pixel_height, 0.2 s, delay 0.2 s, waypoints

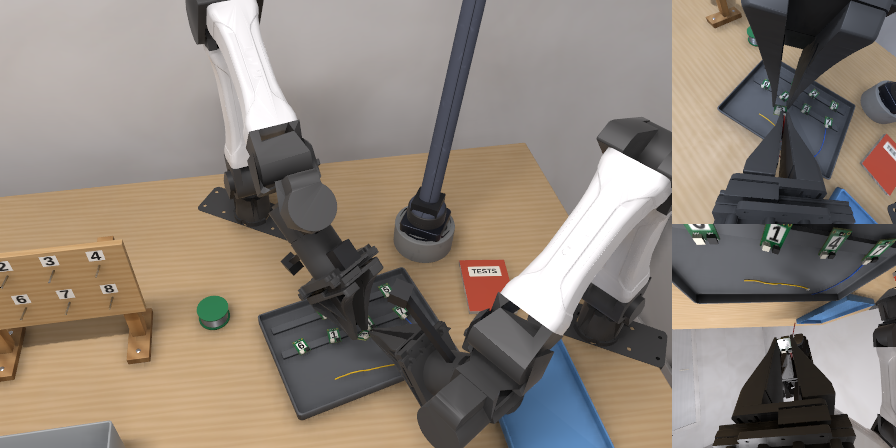R 26 701 491, 56 62 -54, 69 1 73, 17. L 55 686 470, -58 60 55, 69 0 72, 4. Camera 795, 0 71 70, 100 0 0

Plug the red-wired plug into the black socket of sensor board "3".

R355327094500501500495 L378333108499501500509
